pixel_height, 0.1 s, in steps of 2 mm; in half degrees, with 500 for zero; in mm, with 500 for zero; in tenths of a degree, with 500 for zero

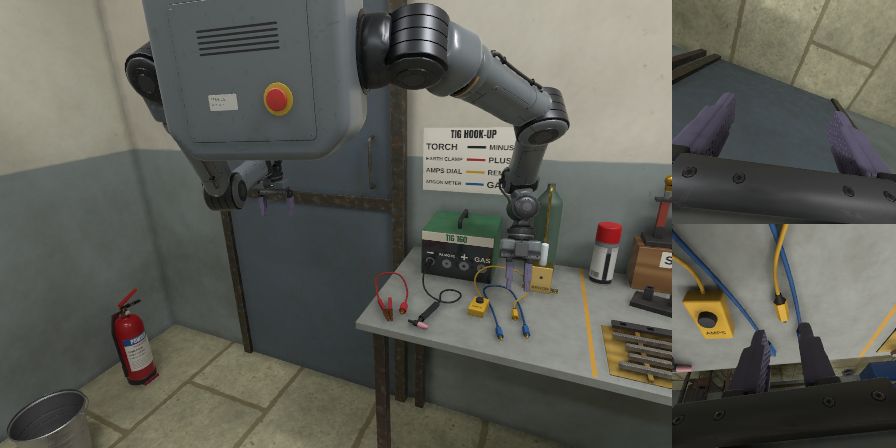R 449 543 926, -14 91 -38, 94 1 -34, 31. L -239 436 1352, 0 100 0, -96 0 29, 94. Base. Camera 1379, -2 34 94, 100 6 0

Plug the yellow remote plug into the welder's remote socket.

R516287416500501500496 L277212472
